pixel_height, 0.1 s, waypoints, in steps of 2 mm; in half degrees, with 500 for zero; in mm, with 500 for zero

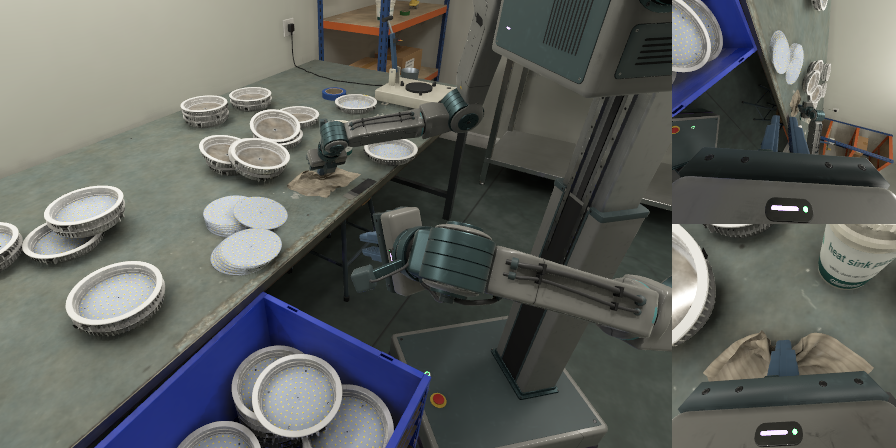R -51 643 1157, -21 82 54, 93 0 36, 0. L 51 409 504, -39 51 77, -20 -86 47, 12. Camera 1412, 0 59 81, 100 1 0

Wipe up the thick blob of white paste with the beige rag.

R320164399500497500500 L369243501501499500500
